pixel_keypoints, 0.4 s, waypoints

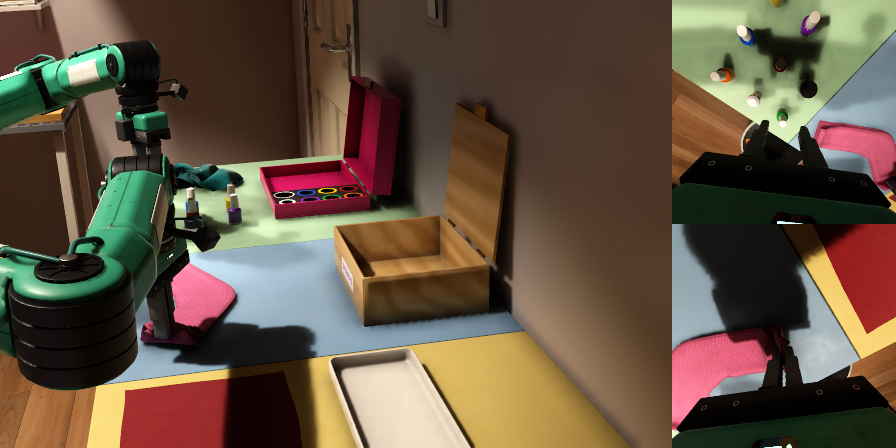R -234 140 1155, 7 93 37, -27 37 -89, 5. L -335 -83 1528, 9 96 28, 63 17 -76, 44. Base. Camera 1312, -4 -94 -33

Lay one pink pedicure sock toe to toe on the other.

R322483510337600507328613504 L305332501324434501307427501 B500500500
